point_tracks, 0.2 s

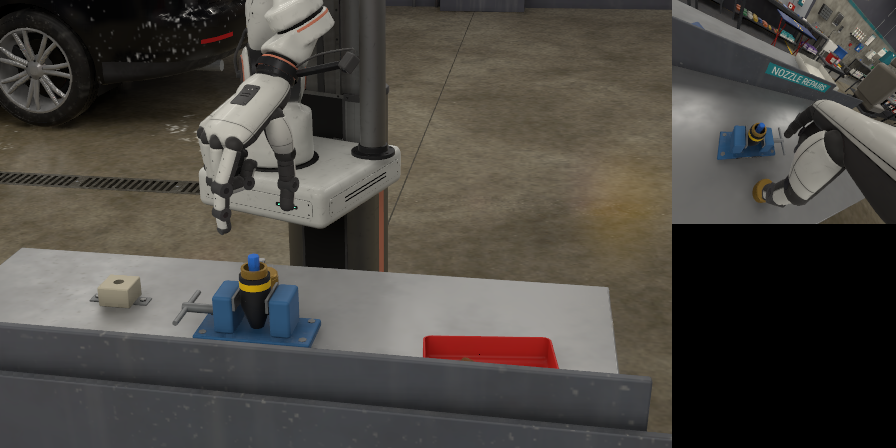R -117 -21 1414, 6 95 32, -70 27 -67, 67, tips 21 5 176, 21 127 178, 9 61 105, -14 57 93, -30 56 84. Base. Camera 1521, -2 -93 -38
0: (247.7, 128.3, 1.376)
1: (276.9, 201.2, 1.443)
2: (231.8, 216.5, 1.385)
3: (0.021, 0.005, 0.176)
4: (0.021, 0.127, 0.178)
5: (0.009, 0.061, 0.105)
6: (-0.014, 0.057, 0.093)
7: (-0.030, 0.056, 0.084)
base: (0.000, 0.000, 0.000)

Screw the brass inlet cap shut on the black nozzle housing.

0: (252.8, 142.1, 1.400)
1: (277.7, 210.9, 1.475)
2: (236.4, 228.3, 1.413)
3: (0.021, 0.006, 0.176)
